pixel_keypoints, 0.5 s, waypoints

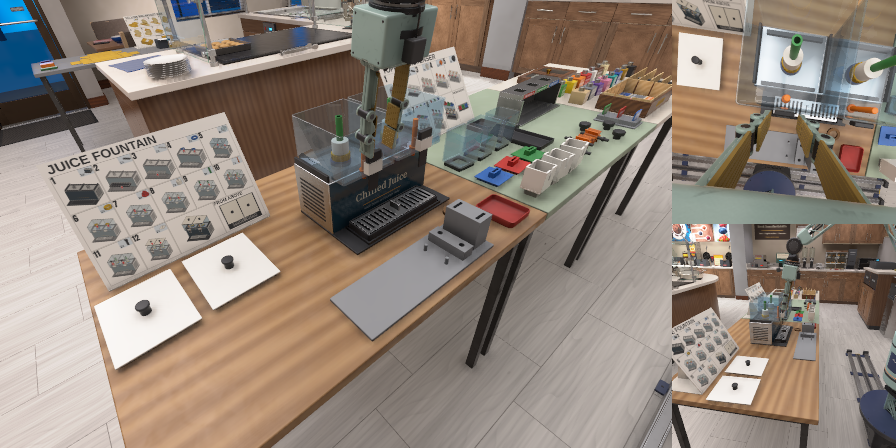R 90 -176 707, -3 72 69, 78 -42 47, 52. Base. Camera 558, -6 -79 -61

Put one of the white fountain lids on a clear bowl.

R539232427521338437544326433
